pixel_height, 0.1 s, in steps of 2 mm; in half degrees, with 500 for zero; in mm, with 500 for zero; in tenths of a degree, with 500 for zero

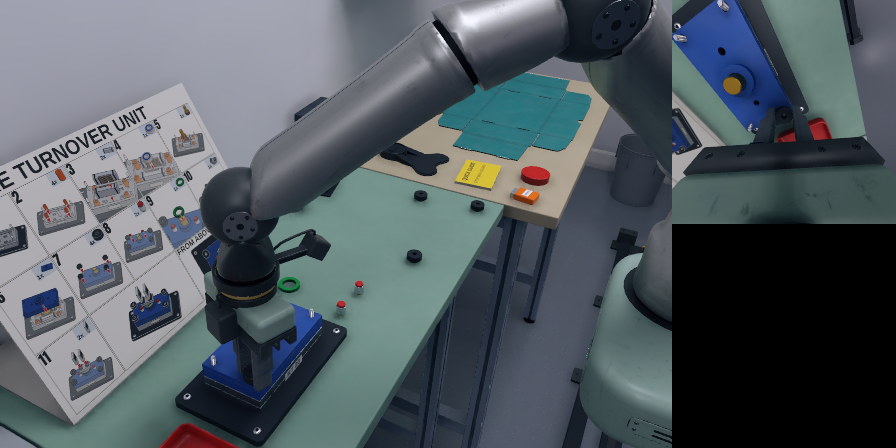R -89 537 512, 0 100 0, 64 0 -77, 24. Base. Camera 1467, 1 54 84, 100 -1 0

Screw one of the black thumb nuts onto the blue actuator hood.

R253370465500547500490 B500500500
